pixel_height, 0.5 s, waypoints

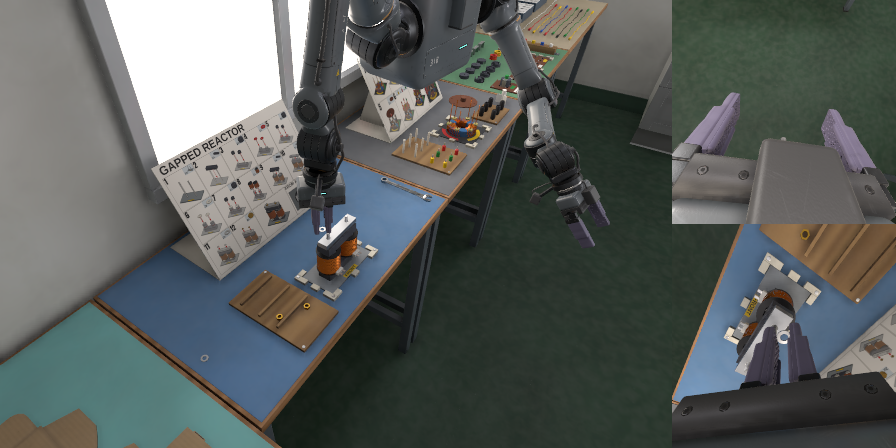R -36 637 717, 0 100 -1, -99 0 -15, 14. L 633 735 799, 52 71 -48, -68 0 -73, 94. Base. Camera 799, -1 66 75, 100 1 0

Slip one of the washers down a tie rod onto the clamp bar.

R326225156501497500498 L593231064 B500500500
